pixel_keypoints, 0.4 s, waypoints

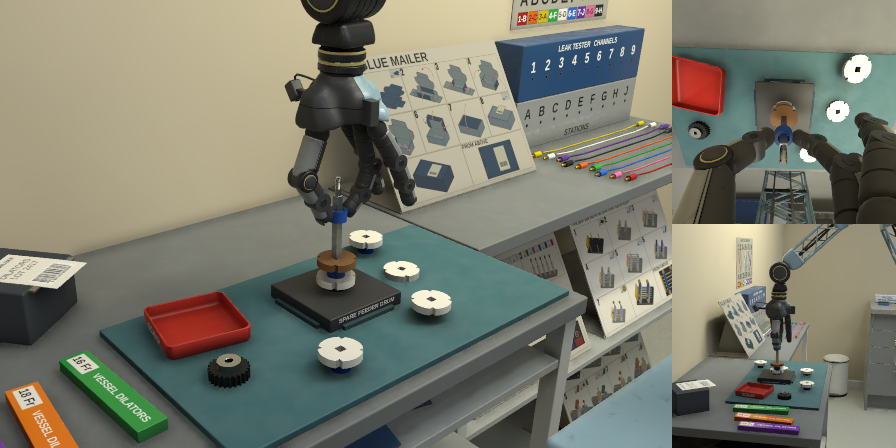R 2 -26 985, -3 92 38, 77 -23 60, 21, tips 0 -23 175, 30 100 174, 0 20 177, -30 103 173. Camera 505, 2 -92 -38

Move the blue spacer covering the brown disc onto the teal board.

R504267475495408480509402472t500510496i500496502m500484494r500495502
